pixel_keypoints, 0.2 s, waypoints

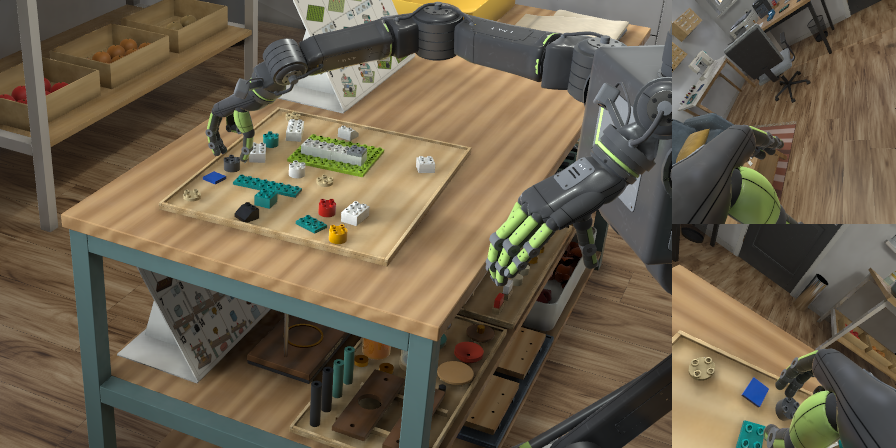R -196 -136 1971, -5 89 46, -84 -28 45, 40, tips 15 20 124, 24 75 126, 6 73 126, -10 40 66, -21 39 60. L 240 44 1215, -4 87 49, 98 -6 19, 96, tips 15 12 123, 21 -106 124, 4 -106 125, -13 -107 122, -28 -104 102. Base. Camera 912, 4 -87 -49

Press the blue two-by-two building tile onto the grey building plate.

R380311496391405498369394497t501506499i500495499m500497499r500500499l500500499 L720418500751552500658561500 B500500500
